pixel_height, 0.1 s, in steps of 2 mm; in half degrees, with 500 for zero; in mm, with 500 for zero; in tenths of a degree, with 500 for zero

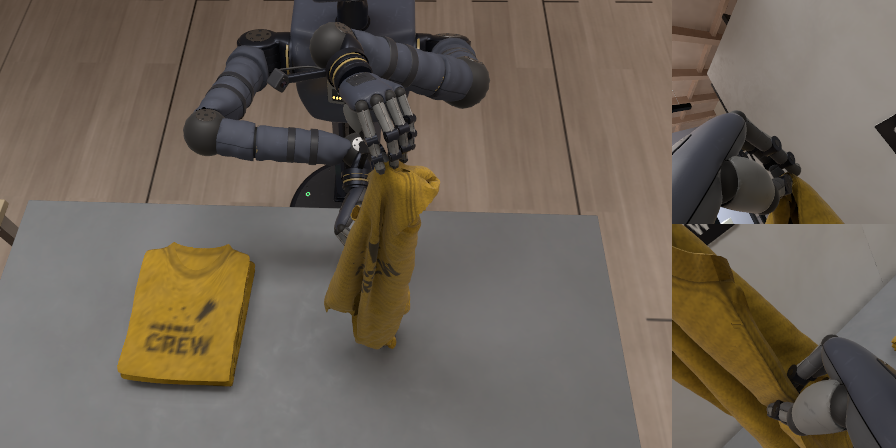R 38 1019 488, 57 31 -76, -80 0 -60, 0, tips 16 38 125, 23 49 125, 8 48 126, -12 47 122, -28 49 109. L 40 648 447, 32 50 -80, -19 87 46, 0, tips 12 -43 123, 24 -52 126, 4 -56 125, -12 -49 122, -28 -50 109. Base. Camera 2179, -3 88 48, 100 4 0

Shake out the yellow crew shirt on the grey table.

R374251581500500500500t504535483i496481491m497491494l500501500 L384161766t507474487i496517492m500507497r500499500l500500500
